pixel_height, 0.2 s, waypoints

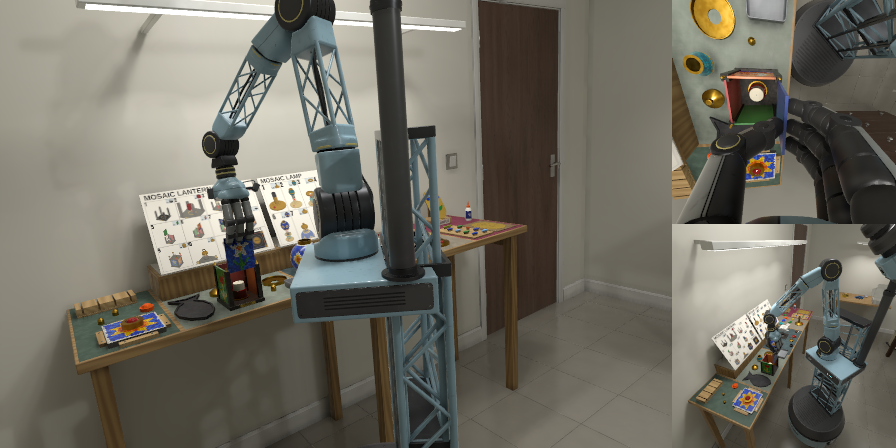R -328 275 1318, 7 99 -12, 56 -14 -82, 0, tips 0 -11 176, 30 10 178, 0 10 178, -30 10 178. Base. Camera 502, -2 20 98, 100 9 0

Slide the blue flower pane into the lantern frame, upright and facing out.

R237242204500500500500t500523488i500488495m500488495r500487494
